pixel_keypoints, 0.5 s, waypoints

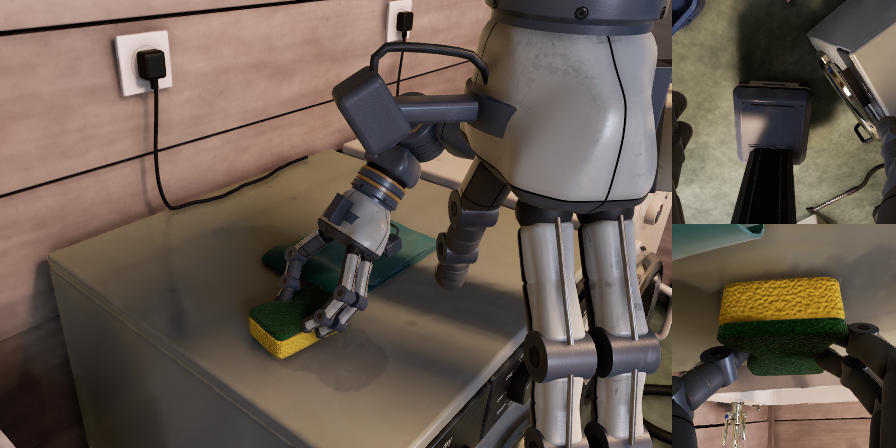R -38 96 680, -53 85 -1, 61 38 -69, 46, tips 0 -32 146, 12 32 147, -12 30 147. L 78 58 277, -3 89 46, -14 -46 88, 126, tips 0 75 145, 12 -74 147, -12 -74 147. Camera 427, 3 -89 -46

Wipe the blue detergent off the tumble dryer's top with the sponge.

R506487510440602503464633518t500503500i500496500m500497500 L714307501
